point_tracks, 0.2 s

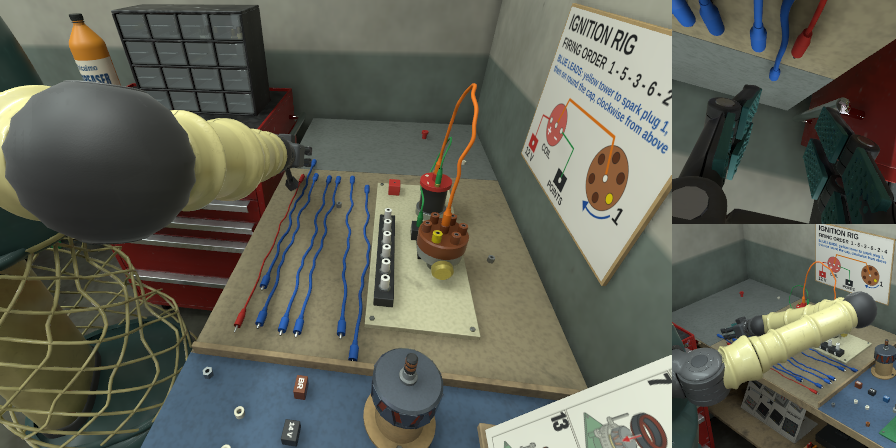R -106 -185 951, 13 -17 98, -99 -9 12, 49. Base. Camera 520, -1 -79 -61
0: (284.4, 154.2, 0.833)
1: (308.7, 156.0, 0.947)
2: (284.1, 154.4, 0.955)
base: (0.000, 0.000, 0.000)

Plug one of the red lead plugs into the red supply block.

0: (284.3, 154.8, 0.834)
1: (308.7, 156.3, 0.947)
2: (284.0, 154.8, 0.955)
